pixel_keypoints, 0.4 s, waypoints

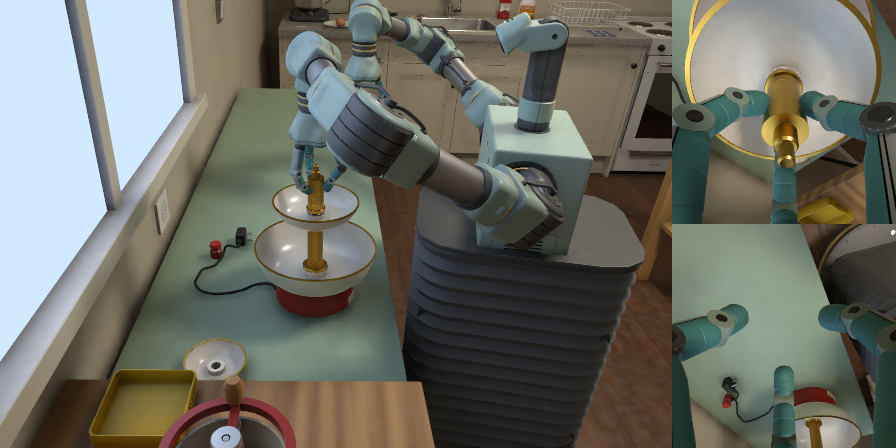R 66 -295 1457, -3 87 50, 58 42 -70, 59, tips 0 -38 146, 32 19 146, -33 19 146. L -39 -77 1067, 0 87 50, 98 11 -19, 26, tips 0 22 146, 18 -10 146, -18 -10 146. Base. Camera 733, 3 -87 -50

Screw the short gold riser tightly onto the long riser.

R526264500516327498532338501t500501500i500500500m500500500 L478351500486441499471437501t500486494i483510490m516511491 B500500500
